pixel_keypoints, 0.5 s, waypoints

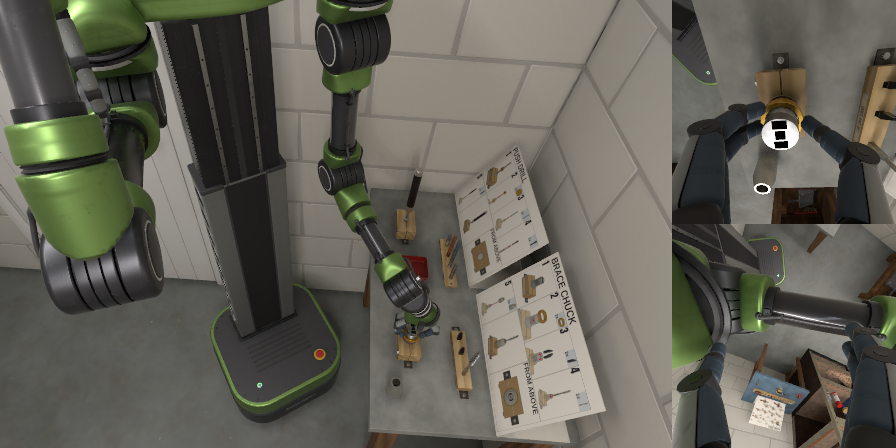R -324 -186 557, -4 63 78, 49 69 -53, 126, tips 0 -75 146, 12 74 147, -12 74 147. L 216 303 1248, -7 60 80, 97 22 -8, 38, tips 0 27 144, 12 -28 146, -12 -29 146. Camera 2034, 4 -63 -78

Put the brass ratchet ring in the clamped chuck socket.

R195133500232235500253325500 L584636509583666509567661508t500476492i500522493m500522493
